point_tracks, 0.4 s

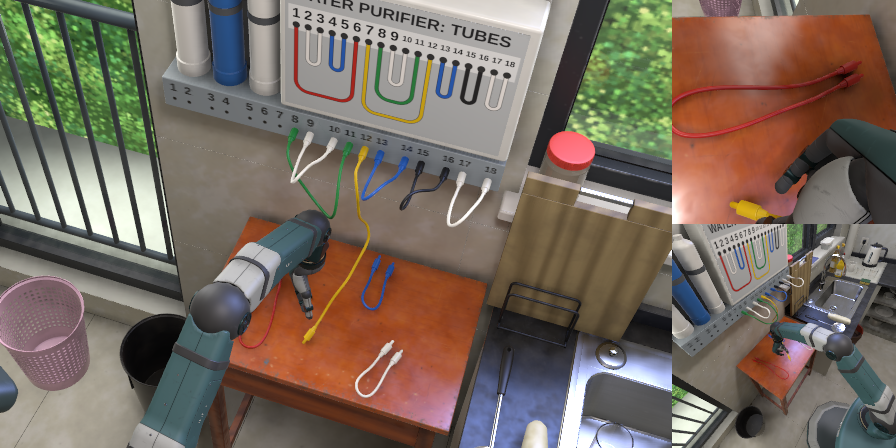R -65 185 1874, 14 96 26, -26 -21 94, 15, tips 15 26 125, 15 68 125, 6 43 74. Base. Camera 1649, 4 -63 -78
0: (297.1, 256.1, 1.844)
1: (307.0, 310.9, 1.858)
2: (303.4, 306.1, 1.890)
3: (0.015, 0.026, 0.125)
4: (0.015, 0.068, 0.125)
5: (0.006, 0.043, 0.074)
base: (0.000, 0.000, 0.000)

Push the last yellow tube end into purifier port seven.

0: (297.6, 271.6, 1.859)
1: (309.3, 324.9, 1.878)
2: (305.7, 319.3, 1.910)
5: (0.006, 0.043, 0.075)
